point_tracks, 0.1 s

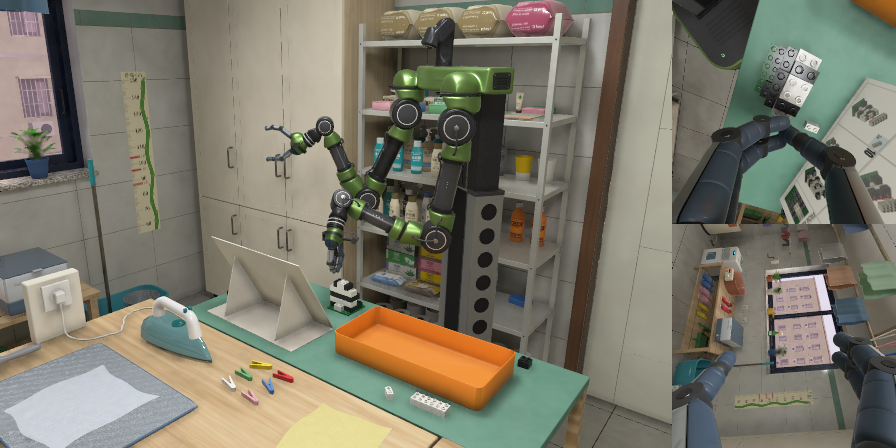R -267 -323 2189, -100 0 0, 0 -96 -29, 106, tips 0 -63 146, 12 61 147, -12 61 147. L -6 157 1892, 0 96 29, -36 27 -89, 0, tips 0 3 143, 12 -2 141, -12 -3 142. Base. Camera 840, 0 -96 -29
0: (298.3, 142.7, 2.190)
1: (269.0, 158.3, 2.208)
2: (267.9, 126.8, 2.171)
3: (0.000, -0.063, 0.146)
4: (0.012, 0.061, 0.147)
5: (-0.012, 0.061, 0.147)
10: (333.2, 235.4, 1.857)
11: (332.3, 269.2, 1.883)
12: (334.4, 267.2, 1.901)
13: (0.000, 0.003, 0.143)
14: (0.012, -0.002, 0.141)
15: (-0.012, -0.003, 0.142)
base: (0.000, 0.000, 0.000)

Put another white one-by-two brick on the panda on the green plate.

0: (298.3, 142.7, 2.190)
1: (268.9, 158.3, 2.208)
2: (267.8, 126.9, 2.171)
10: (331.2, 234.1, 1.858)
11: (330.4, 267.9, 1.884)
12: (332.5, 265.9, 1.902)
13: (0.000, -0.001, 0.141)
14: (0.012, 0.003, 0.139)
15: (-0.012, 0.002, 0.139)
